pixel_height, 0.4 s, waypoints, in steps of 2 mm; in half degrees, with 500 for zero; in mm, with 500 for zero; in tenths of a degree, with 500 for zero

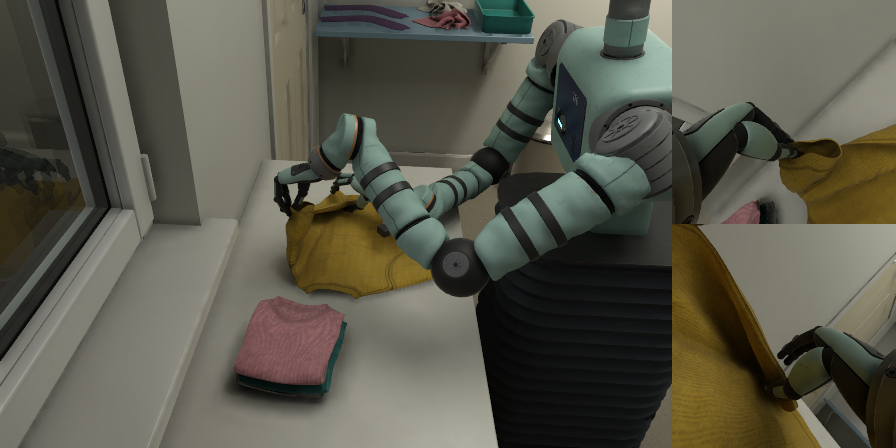R 19 705 1094, -57 69 44, -54 -72 43, 35, tips 12 15 104, 18 63 105, 3 64 105. L -83 613 917, -14 99 1, 99 14 -8, 0, tips 11 -31 106, 16 -40 105, 5 -38 106. Base. Camera 1542, 1 58 82, 100 -1 0

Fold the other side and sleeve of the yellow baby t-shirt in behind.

R341197419500500500486t500511499i500492500m500495499 L289207464500500500501t503477492i501511495m499506496 B500500500
